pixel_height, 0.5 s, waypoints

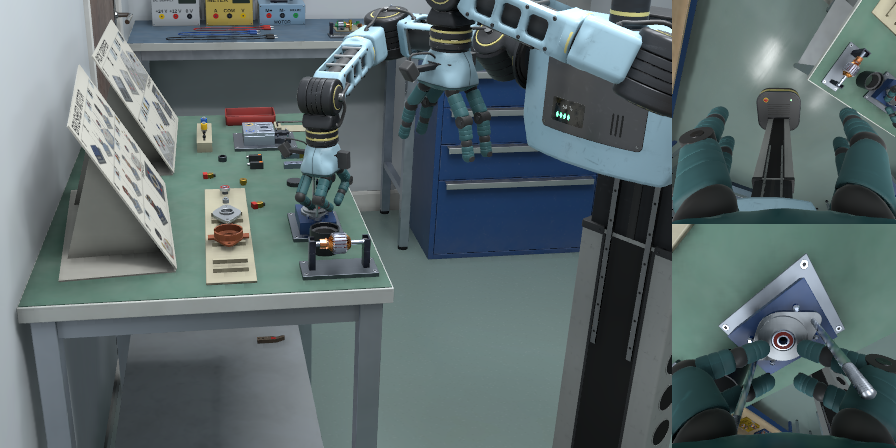R -10 618 1491, 5 100 -1, 45 -2 89, 23, tips 19 -20 110, 19 19 110, -19 17 108, -19 -17 108. L 165 384 1212, 0 100 0, -63 0 78, 112, tips 19 66 131, 19 -66 131, -19 -66 131, -19 66 131. Base. Camera 657, 1 40 92, 100 -2 0

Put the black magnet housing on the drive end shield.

R324197064500500500501t500499500i500501499m500503501r500497501 L443138272500500500500 B500500500
